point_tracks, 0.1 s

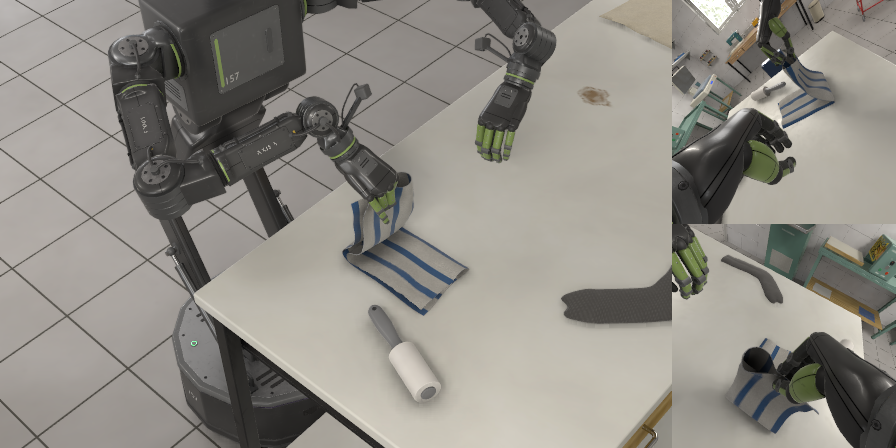R 92 -51 1874, 19 51 84, 76 47 -46, 0, tips 15 35 125, 21 50 125, 2 50 126, -12 47 120, -28 86 110. L 306 -147 1968, 1 78 63, 59 -51 62, 14, tips 15 -33 124, 21 -61 125, 4 -62 125, -12 -63 122, -28 -65 109. Camera 1421, -6 -72 -69
0: (373.8, 160.2, 1.773)
1: (379.5, 193.7, 1.878)
2: (387.8, 198.6, 1.869)
3: (0.015, 0.035, 0.125)
4: (0.021, 0.050, 0.125)
5: (0.002, 0.050, 0.126)
6: (-0.012, 0.047, 0.120)
7: (-0.028, 0.086, 0.110)
10: (495.7, 96.6, 1.892)
11: (494.2, 144.6, 1.978)
12: (485.7, 152.5, 1.957)
13: (0.015, -0.033, 0.124)
14: (0.021, -0.061, 0.125)
15: (0.004, -0.062, 0.125)
16: (-0.012, -0.063, 0.122)
17: (-0.028, -0.065, 0.109)

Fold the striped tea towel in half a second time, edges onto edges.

0: (354.0, 143.0, 1.790)
1: (365.2, 178.4, 1.892)
2: (373.2, 182.7, 1.882)
3: (0.020, 0.074, 0.105)
4: (0.019, 0.027, 0.115)
5: (0.005, 0.039, 0.120)
6: (-0.012, 0.047, 0.119)
10: (495.6, 96.3, 1.892)
11: (494.3, 144.2, 1.978)
12: (485.4, 152.4, 1.956)
13: (0.015, -0.032, 0.125)
14: (0.021, -0.062, 0.126)
15: (0.004, -0.062, 0.126)
